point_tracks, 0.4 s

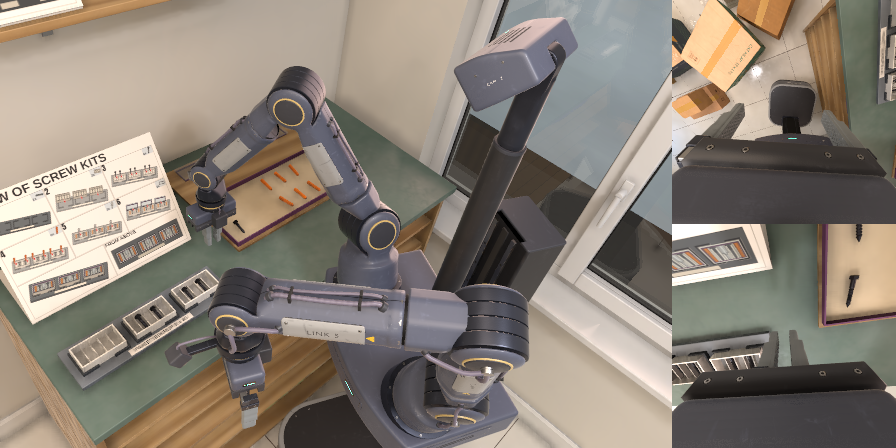R -310 35 1391, -14 69 71, 74 -40 54, 15. L -152 254 874, -13 69 71, -35 -70 62, 110. Base. Camera 1135, 13 -69 -71
0: (210.3, 202.6, 1.306)
1: (205.4, 239.9, 1.382)
2: (217.3, 234.2, 1.400)
10: (238.6, 343.6, 0.788)
11: (228.9, 349.7, 0.914)
12: (248.4, 422.8, 0.833)
base: (0.000, 0.000, 0.000)

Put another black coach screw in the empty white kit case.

0: (233.4, 183.9, 1.373)
1: (227.8, 220.2, 1.449)
2: (239.0, 215.1, 1.467)
10: (238.8, 343.3, 0.789)
11: (228.9, 349.4, 0.914)
12: (248.5, 422.5, 0.833)
base: (0.000, 0.000, 0.001)
